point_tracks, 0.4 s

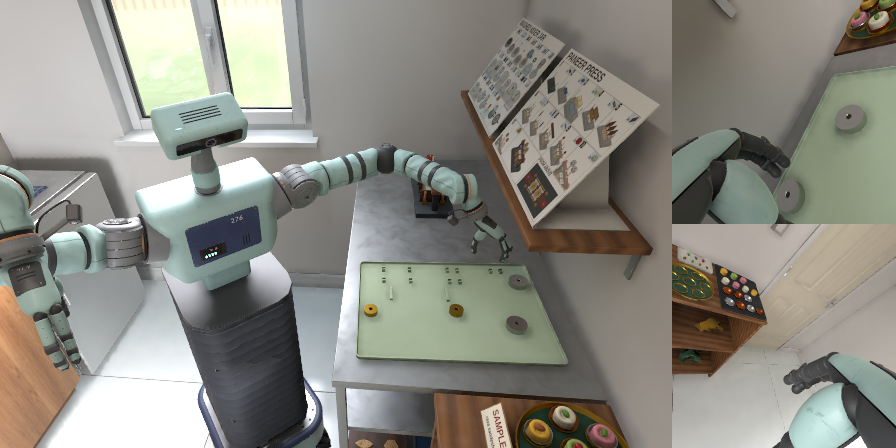R -371 152 575, 4 82 57, 54 46 -70, 81, tips 13 -10 103, 18 89 104, 3 90 105. L 419 82 1148, 4 82 57, -88 -24 40, 61, tips 13 -2 104, 20 -76 105, 5 -76 105. Base. Camera 874, -4 -82 -57
0: (25.9, 267.3, 0.507)
1: (62.8, 311.2, 0.610)
2: (69.5, 358.6, 0.540)
3: (0.013, -0.010, 0.103)
4: (0.018, 0.089, 0.104)
5: (0.003, 0.090, 0.105)
10: (495.1, 216.7, 1.080)
11: (472.4, 249.0, 1.165)
12: (502.8, 256.8, 1.132)
13: (0.013, -0.002, 0.104)
14: (0.020, -0.076, 0.105)
15: (0.005, -0.076, 0.105)
base: (0.000, 0.000, 0.000)

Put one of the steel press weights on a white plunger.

0: (25.8, 267.4, 0.507)
1: (62.8, 311.3, 0.610)
2: (69.6, 358.7, 0.540)
10: (503.3, 222.0, 1.093)
11: (480.2, 256.3, 1.169)
12: (510.8, 258.7, 1.154)
15: (0.005, -0.077, 0.105)
